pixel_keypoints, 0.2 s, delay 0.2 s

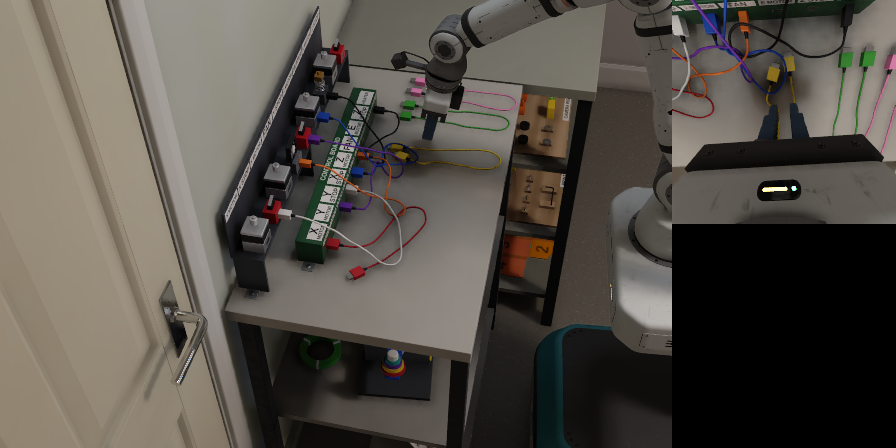R 184 -186 1848, -11 65 75, 21 -73 65, 16. Base. Camera 1314, -6 -68 -73

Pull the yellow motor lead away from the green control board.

R626321503611395504614380502
